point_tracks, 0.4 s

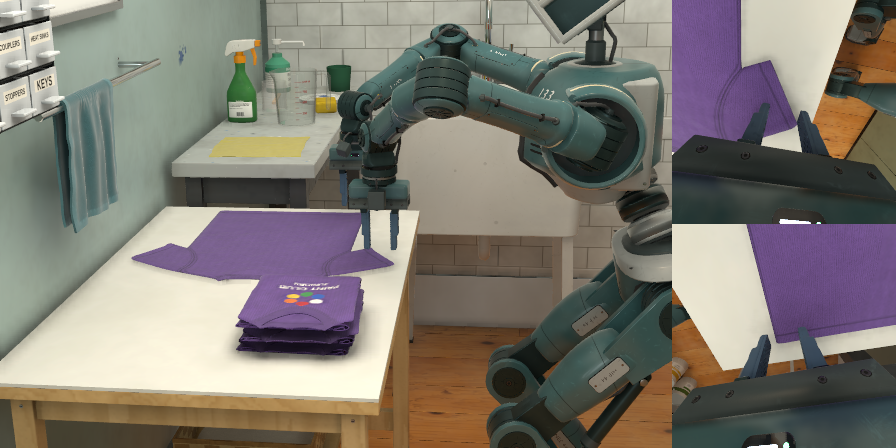R 44 -53 2255, 1 96 29, -100 -1 9, 40. L 86 36 1978, 3 96 29, 98 2 -19, 40. Base. Camera 1406, -2 -96 -29
0: (354.7, 145.4, 2.220)
1: (368.6, 199.1, 2.253)
2: (341.5, 198.7, 2.258)
10: (378.3, 181.1, 1.943)
11: (395.1, 242.0, 1.972)
12: (364.2, 241.1, 1.984)
base: (0.000, 0.000, 0.000)

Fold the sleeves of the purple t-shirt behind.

0: (354.6, 148.0, 2.223)
1: (368.5, 201.8, 2.254)
2: (341.6, 201.1, 2.262)
10: (378.1, 184.0, 1.945)
11: (395.1, 244.5, 1.975)
12: (364.0, 244.1, 1.985)
